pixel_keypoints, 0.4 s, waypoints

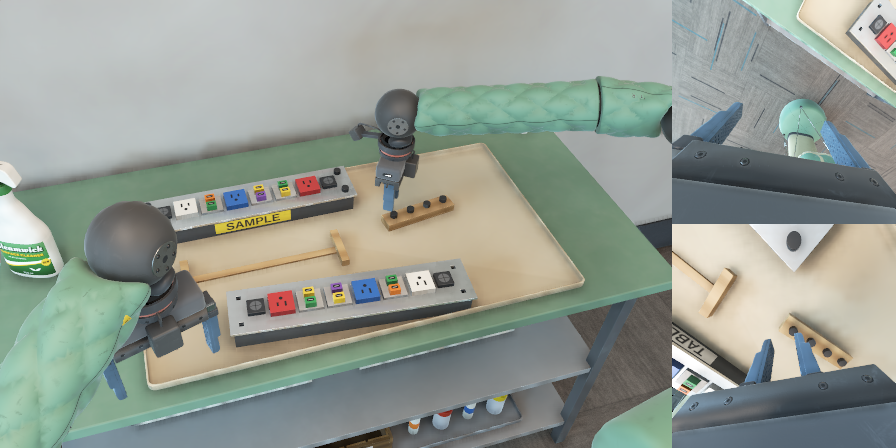R 112 -52 1359, -1 72 70, 31 -66 68, 30. L -205 169 810, -1 71 70, 83 -38 40, 110. Camera 1004, 1 -71 -70

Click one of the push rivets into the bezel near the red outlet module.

R562401520555480519561457518 L313613500379671500280745500
